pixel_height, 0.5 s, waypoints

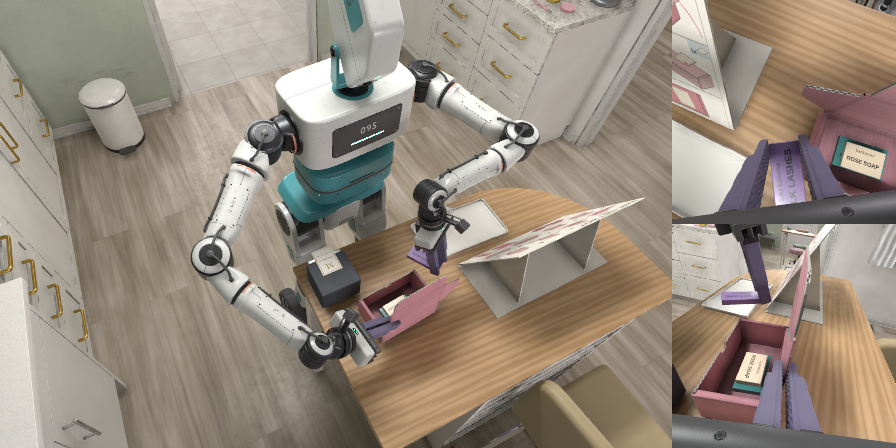R 156 1074 478, 73 50 47, 55 -1 -84, 6. L 293 1067 646, 25 96 -15, -53 1 -85, 39. Base. Camera 1183, 1 81 59, 100 -1 0

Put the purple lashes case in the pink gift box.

R392322108500500500494 L412295110499547500496
